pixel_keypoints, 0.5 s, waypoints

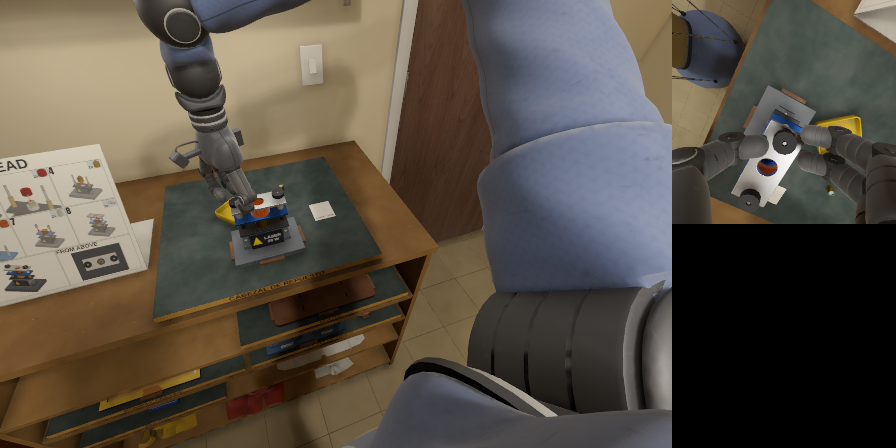R -220 -48 641, 0 71 70, -70 -50 51, 31, tips 0 -27 158, 15 26 160, -15 26 160. Base. Camera 587, 0 -71 -70

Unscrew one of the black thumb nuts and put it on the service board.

R385398509405476510395462505t500502500i500498500m500499500 B500500500
